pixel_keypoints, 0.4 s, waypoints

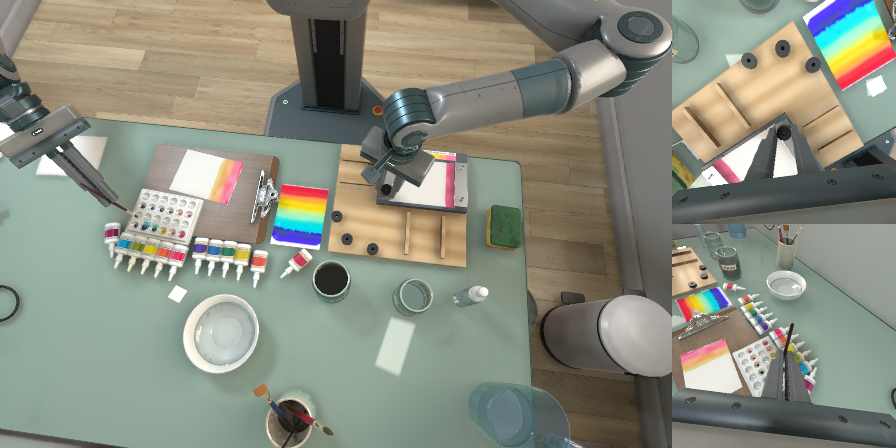R -451 -52 686, 43 74 52, -78 59 -19, 5. L 114 -81 778, 1 32 95, -85 -50 18, 25. Base. Camera 770, -1 -32 -95

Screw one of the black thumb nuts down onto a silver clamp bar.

R222382501277455500269464501 L558405500536443496563447503 B500500500
